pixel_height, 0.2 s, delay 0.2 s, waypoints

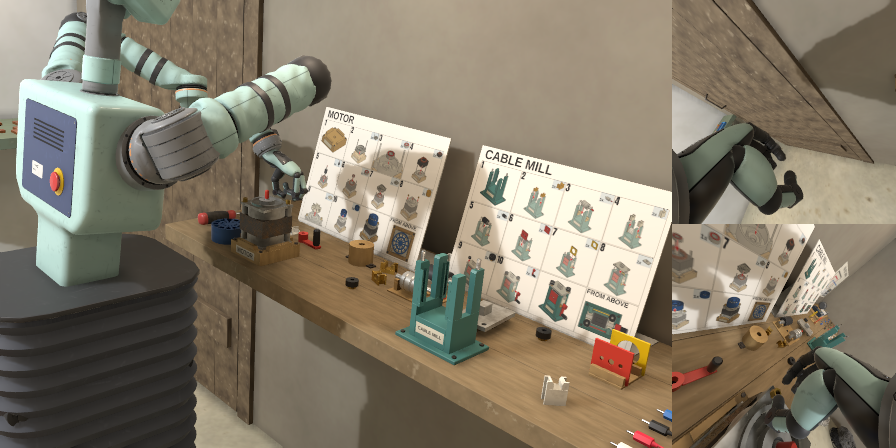R -79 481 1594, 0 100 0, 83 0 -56, 9, tips 14 24 90, 14 55 92, 6 36 62. L -338 460 1935, 0 100 0, 13 0 -99, 9, tips 15 -24 91, 14 -55 92, 5 -36 62. Base. Camera 612, 2 32 95, 100 -6 0

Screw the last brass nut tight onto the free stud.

R288200130500394500501t500499500i500500500m500501499 L197150153500501500501t500500500i500500500m500500500 B500500500
